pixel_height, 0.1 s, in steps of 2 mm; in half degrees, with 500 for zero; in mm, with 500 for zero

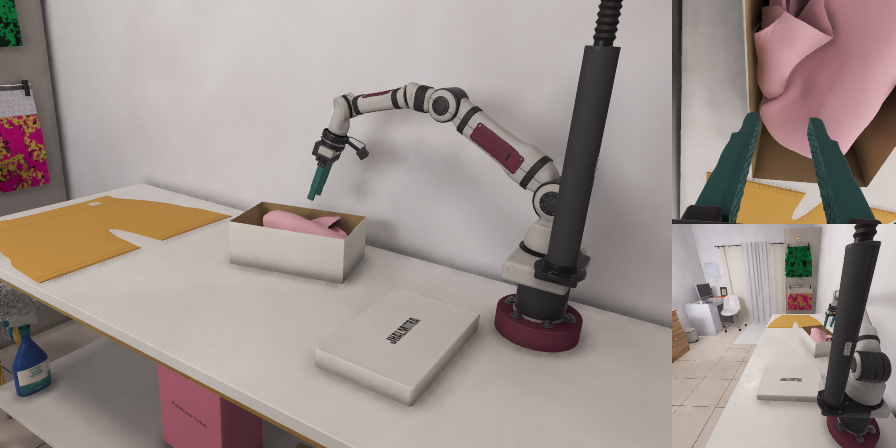R -39 408 1387, -29 95 11, -33 1 -94, 40. Camera 1342, 1 33 94, 100 -4 0

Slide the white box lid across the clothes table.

R319191475498504500503
